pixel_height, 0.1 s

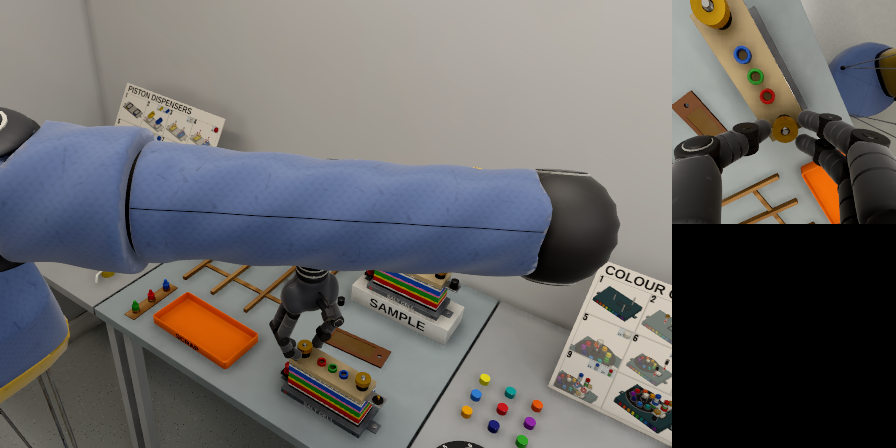R -1 820 780, -2 100 -1, -91 -2 -41, 28, tips 0 -26 176, 15 25 178, -15 25 178. Base. Camera 948, 4 56 83, 100 -7 0

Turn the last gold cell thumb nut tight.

R305341127500450500501t500500500i500500500m500499500 B500500500
